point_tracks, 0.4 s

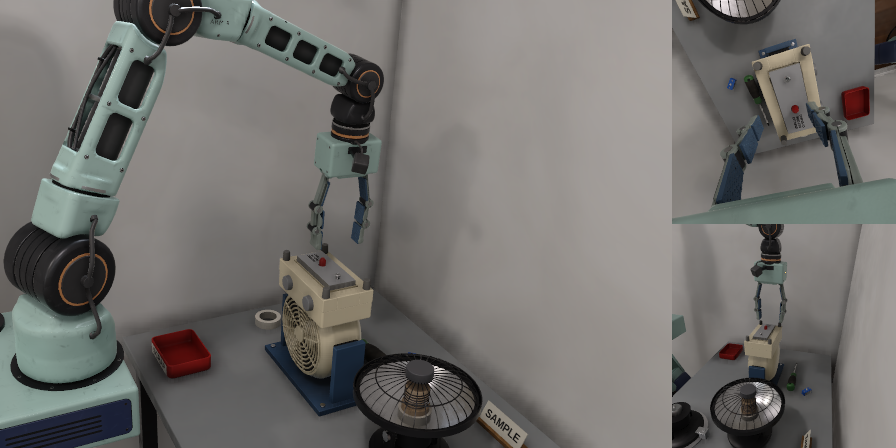R 3 17 1336, -11 90 43, -88 12 -47, 70. Base. Camera 841, 7 -91 -40
0: (344.4, 169.7, 1.284)
1: (358.9, 229.7, 1.357)
2: (313.8, 236.1, 1.315)
base: (0.000, 0.000, 0.000)

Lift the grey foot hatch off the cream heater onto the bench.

0: (331.4, 169.6, 1.277)
1: (349.2, 230.4, 1.347)
2: (303.8, 238.2, 1.305)
